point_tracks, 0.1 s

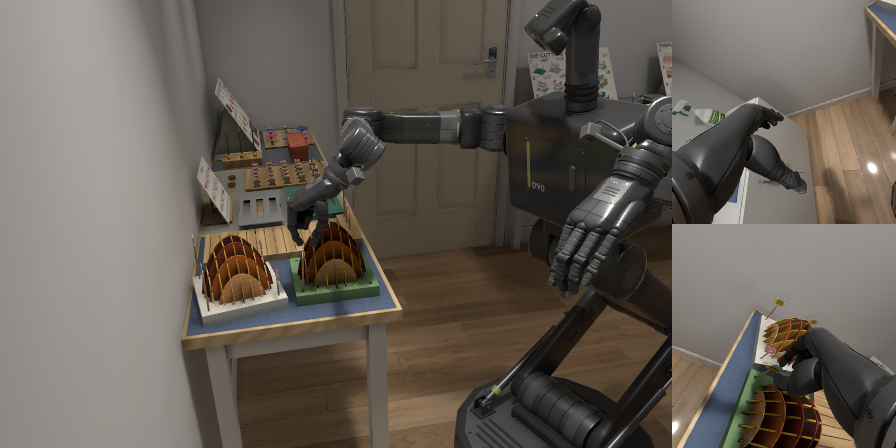R -61 33 1141, -4 92 40, -100 -2 -5, 4, tips 15 33 125, 15 60 125, 7 43 74, -10 40 66, -22 39 59. L 362 64 802, 6 91 40, 87 -24 43, 96, tips 15 12 123, 21 -106 124, 4 -106 125, -13 -107 122, -28 -104 102. Base. Camera 629, -5 -91 -40
0: (306.8, 183.9, 1.093)
1: (311.4, 239.2, 1.141)
2: (299.7, 238.9, 1.140)
3: (0.015, 0.033, 0.125)
4: (0.015, 0.060, 0.125)
5: (0.007, 0.043, 0.074)
6: (-0.010, 0.040, 0.066)
7: (-0.022, 0.039, 0.059)
10: (596.1, 189.7, 0.754)
11: (611.5, 256.8, 0.827)
12: (557.1, 278.8, 0.777)
13: (0.015, 0.012, 0.123)
14: (0.021, -0.106, 0.124)
15: (0.004, -0.106, 0.125)
16: (-0.013, -0.107, 0.122)
17: (-0.028, -0.104, 0.102)
base: (0.000, 0.000, 0.000)

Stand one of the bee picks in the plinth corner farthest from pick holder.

0: (306.3, 182.0, 1.091)
1: (311.0, 237.4, 1.140)
2: (299.1, 237.2, 1.138)
4: (0.015, 0.061, 0.125)
7: (-0.021, 0.039, 0.059)
10: (595.9, 189.6, 0.754)
11: (611.3, 256.8, 0.827)
12: (556.9, 278.8, 0.777)
